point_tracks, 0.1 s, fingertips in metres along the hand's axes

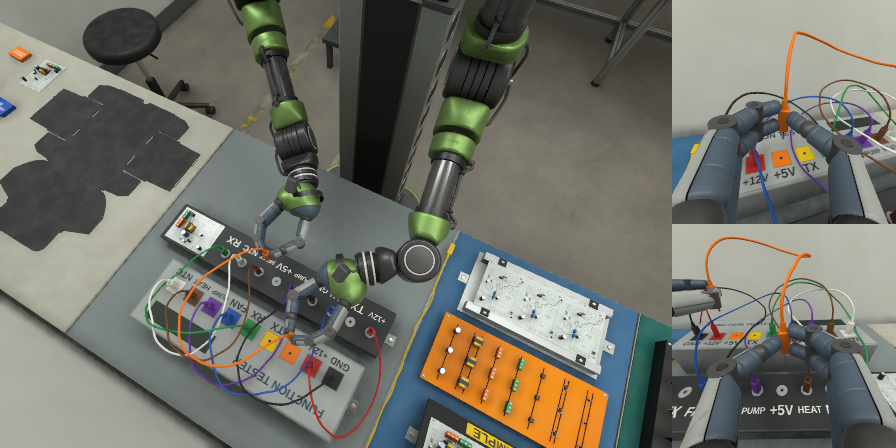R -127 50 675, -47 84 -26, -88 -45 14, 5, tips 0 -10 143, 12 12 146, -12 12 146. L -66 178 581, -68 70 -22, -72 -60 34, 5, tips 0 11 143, 12 -11 146, -12 -11 146. Base. Camera 796, -1 -42 -91
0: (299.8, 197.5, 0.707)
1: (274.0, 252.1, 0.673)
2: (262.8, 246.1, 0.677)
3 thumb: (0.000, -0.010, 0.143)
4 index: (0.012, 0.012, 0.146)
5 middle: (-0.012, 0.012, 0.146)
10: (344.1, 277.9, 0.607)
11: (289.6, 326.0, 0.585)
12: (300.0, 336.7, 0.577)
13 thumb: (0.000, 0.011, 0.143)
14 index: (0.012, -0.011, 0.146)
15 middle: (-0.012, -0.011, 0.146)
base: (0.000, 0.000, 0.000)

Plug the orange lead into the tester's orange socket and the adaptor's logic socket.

0: (303.1, 213.8, 0.746)
1: (277.6, 265.3, 0.709)
2: (269.2, 260.7, 0.713)
3 thumb: (0.000, 0.018, 0.127)
4 index: (0.012, -0.016, 0.130)
5 middle: (-0.012, -0.017, 0.130)
10: (336.8, 288.5, 0.635)
11: (286.7, 337.6, 0.610)
12: (295.0, 345.6, 0.603)
13 thumb: (0.000, -0.019, 0.126)
14 index: (0.012, 0.016, 0.131)
15 middle: (-0.012, 0.017, 0.131)
